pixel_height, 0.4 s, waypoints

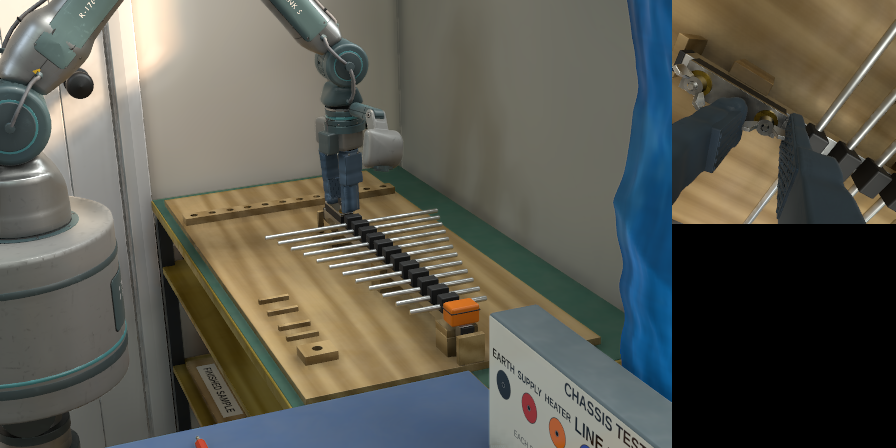R -6 610 1839, 1 100 0, 57 0 -82, 30. Base. Camera 707, -2 33 94, 100 5 0

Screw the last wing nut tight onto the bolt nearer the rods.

R347203096500505500510 B500500500
